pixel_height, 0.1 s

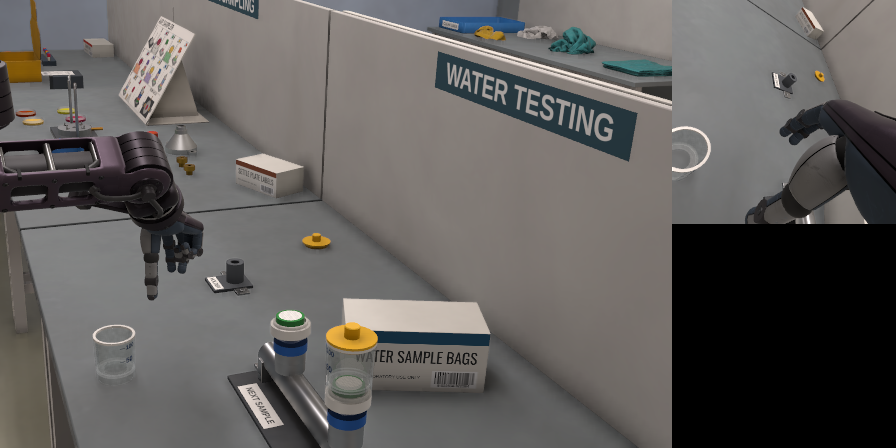R -198 448 987, 1 100 0, 18 0 98, 72, tips 13 -3 104, 20 82 106, 5 81 105, -9 34 56, -18 33 50. Base. Camera 607, 2 35 94, 100 -5 0

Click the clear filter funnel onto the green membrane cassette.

R140280149500462501501t500500500i500500500r500500499l500500500
